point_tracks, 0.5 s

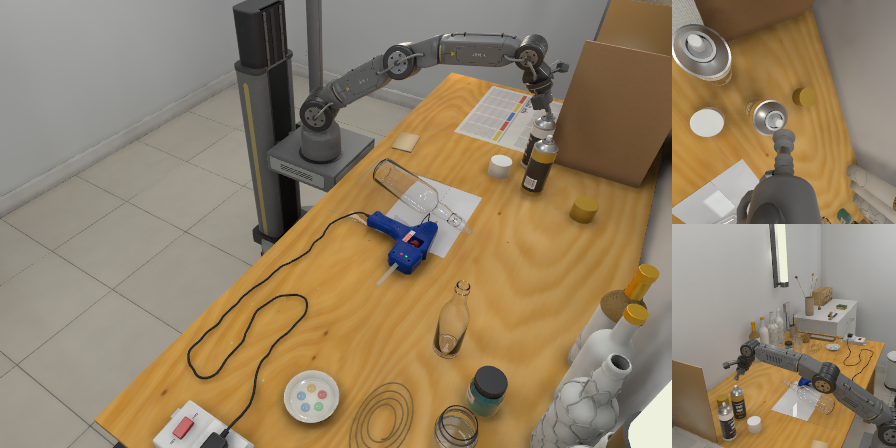R 593 -288 1297, 46 77 45, 62 8 -78, 40. Base. Camera 902, 0 -74 -67
0: (538.3, 79.1, 1.244)
1: (539.3, 119.5, 1.321)
2: (560.6, 117.5, 1.274)
base: (0.000, 0.000, 0.000)

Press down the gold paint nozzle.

0: (538.0, 80.3, 1.242)
1: (539.1, 120.7, 1.319)
2: (560.3, 118.8, 1.272)
